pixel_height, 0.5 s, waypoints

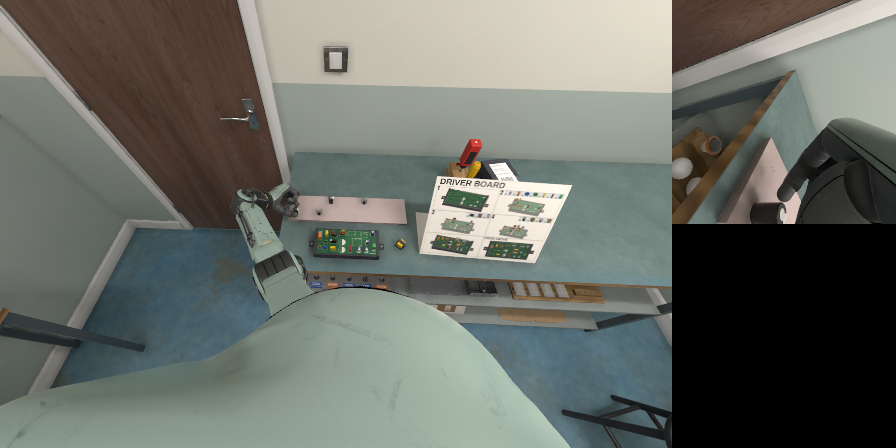R -164 853 621, 57 82 -1, 6 -4 100, 17, tips 19 31 148, 20 81 150, 8 52 89, -13 49 79. Base. Camera 899, 0 84 54, 100 0 0

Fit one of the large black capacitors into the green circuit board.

R294207046500500500491t501506500i501491500m500500500r500500499 B500500500
